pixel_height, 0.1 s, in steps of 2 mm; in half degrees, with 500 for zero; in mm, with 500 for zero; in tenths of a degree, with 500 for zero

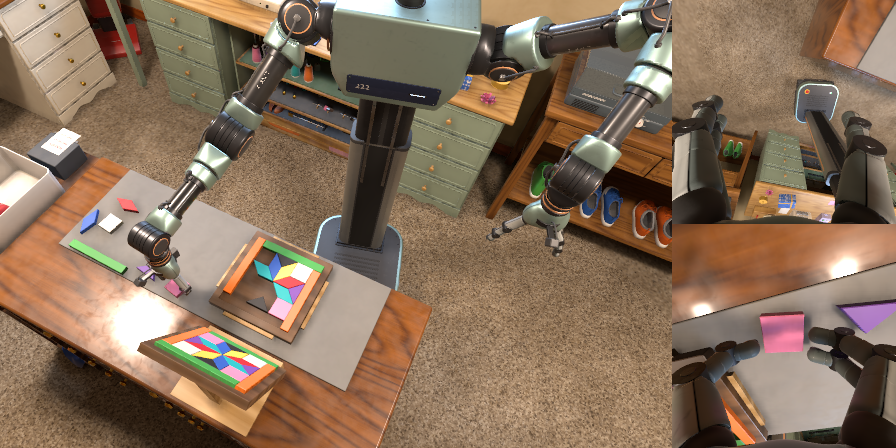R -383 1143 521, 0 100 0, -79 0 61, 47, tips 0 -33 130, 12 32 131, -12 31 131. L 485 857 514, 0 100 0, -98 0 18, 126, tips 0 75 145, 12 -74 147, -12 -74 147. Base. Camera 2084, 5 84 54, 100 -6 0

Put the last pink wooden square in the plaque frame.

R174282470500500500501t500500500i500500500m500500500 L523241613 B500500500
